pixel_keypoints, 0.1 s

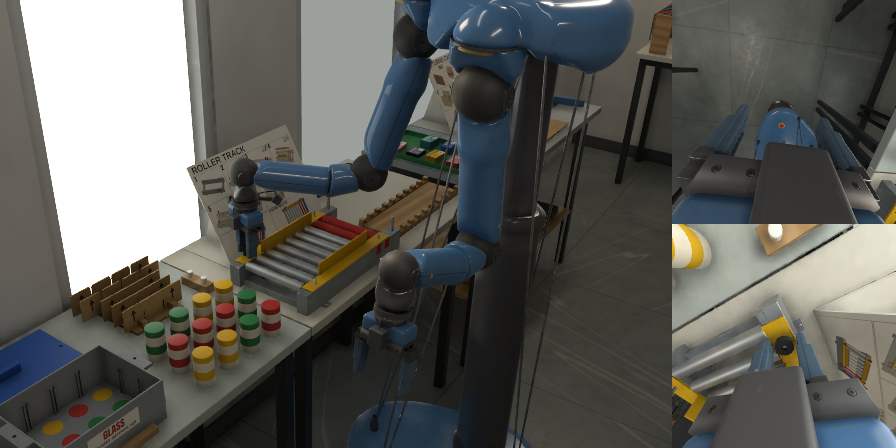R -235 68 1993, -2 88 47, -62 -38 69, 34. L 87 292 1447, -12 93 34, -77 -31 55, 94. Base. Camera 1081, 2 -88 -47

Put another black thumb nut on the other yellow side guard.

R409469499417535499406523499 L553642500 B500500500
